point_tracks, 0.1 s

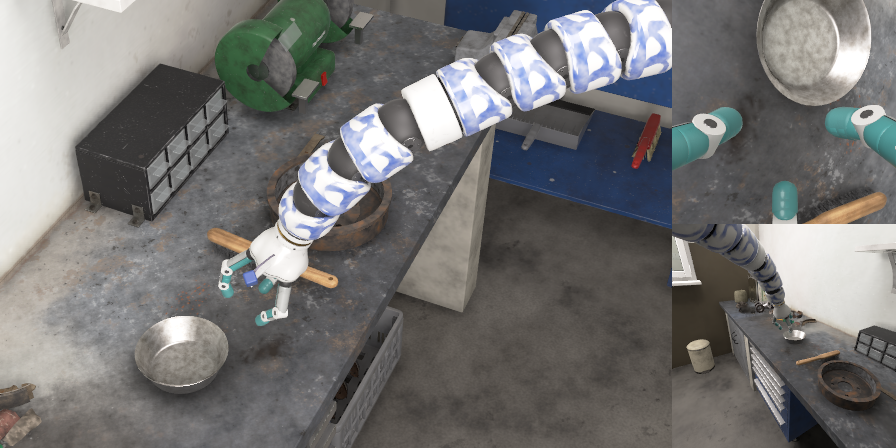R -130 115 1742, -43 65 63, -42 -76 50, 60, tips 0 -38 146, 33 19 147, -33 20 147. Camera 1400, 0 -74 -67
0: (282.8, 248.1, 1.667)
1: (261.6, 317.5, 1.723)
2: (241.9, 276.8, 1.762)
3: (0.000, -0.038, 0.146)
4: (0.033, 0.019, 0.147)
5: (-0.033, 0.020, 0.147)

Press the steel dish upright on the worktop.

0: (288.4, 237.2, 1.653)
1: (266.3, 307.6, 1.708)
2: (245.7, 266.9, 1.747)
3: (0.000, -0.038, 0.147)
4: (0.033, 0.019, 0.146)
5: (-0.032, 0.018, 0.146)
